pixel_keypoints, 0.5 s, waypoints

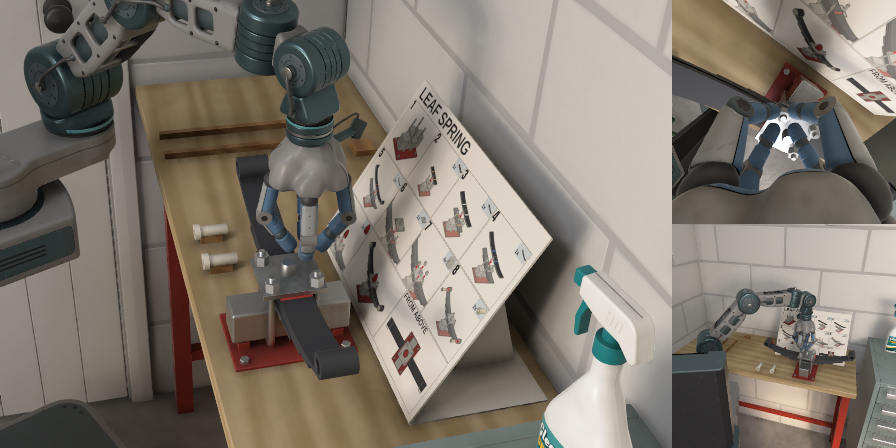R -41 21 1354, -5 83 56, 7 56 -82, 22, tips 0 -20 157, 20 0 158, 0 21 158, -21 0 157. Base. Camera 913, 5 -83 -56

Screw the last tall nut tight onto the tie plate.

R472408500453516493485530507t500500500i500500500m500501500r499500499 B500500500
